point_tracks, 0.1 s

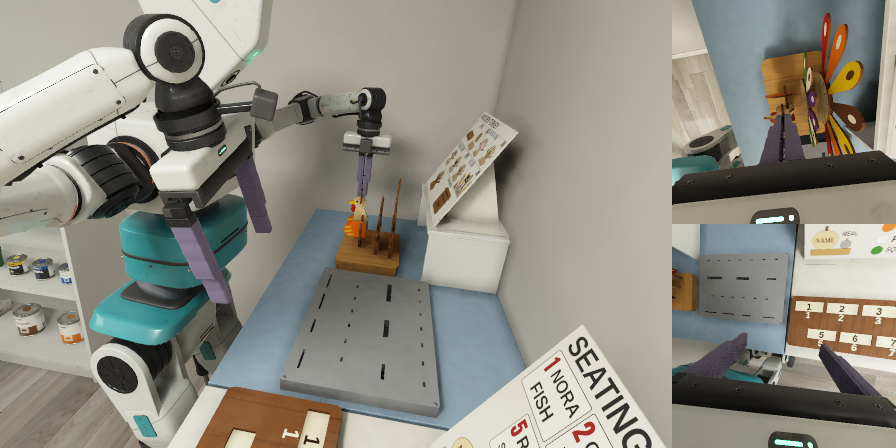R -124 42 526, 16 81 57, -22 59 -78, 128. L 77 -96 1159, -7 92 38, 98 13 -14, 3. Base. Camera 531, 7 -92 -39
0: (211.6, 175.3, 0.458)
1: (262.2, 221.9, 0.583)
2: (216.7, 295.1, 0.468)
10: (365.6, 149.7, 1.113)
11: (365.4, 190.8, 1.158)
12: (357.5, 189.9, 1.161)
base: (0.000, 0.000, 0.000)

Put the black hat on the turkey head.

0: (211.5, 175.4, 0.458)
1: (262.1, 222.0, 0.583)
2: (216.6, 295.2, 0.468)
10: (365.6, 149.7, 1.113)
11: (369.8, 191.4, 1.156)
12: (353.1, 189.3, 1.163)
